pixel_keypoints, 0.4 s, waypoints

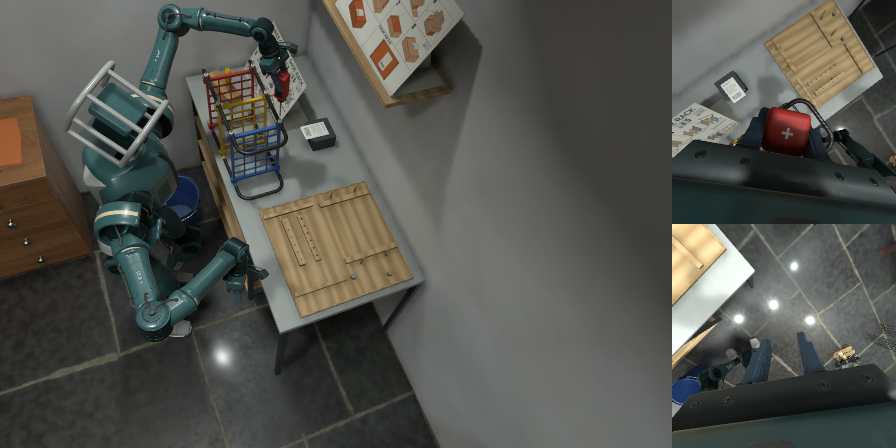R -309 222 1618, -9 70 70, -6 70 -71, 36. L -185 -493 1775, 24 61 75, -42 76 -49, 42. Base. Camera 1854, 14 -49 -86

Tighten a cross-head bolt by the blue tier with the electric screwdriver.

R401566500 L435250505444300507450287504
